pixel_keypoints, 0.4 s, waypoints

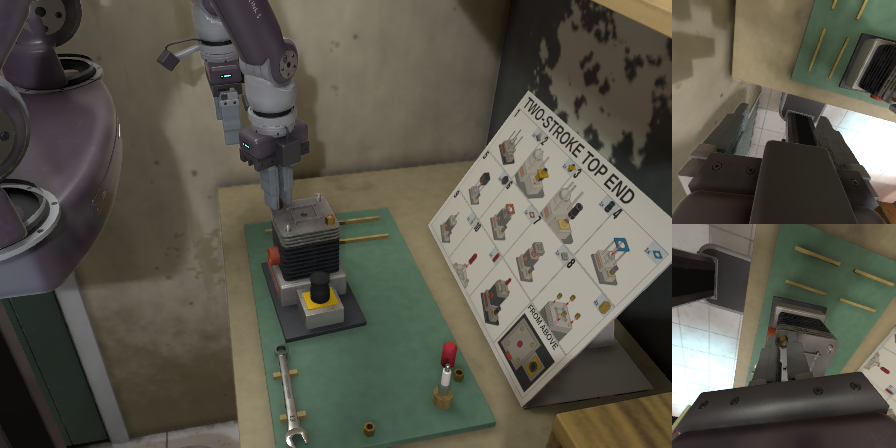R -92 -42 926, 0 82 57, 77 -36 52, 14. L -191 -177 1035, 0 81 58, 30 56 -78, 94. Base. Camera 677, 0 -81 -58

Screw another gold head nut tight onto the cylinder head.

R437357500429467496454452504 L385252500397371500388331500 B500500500
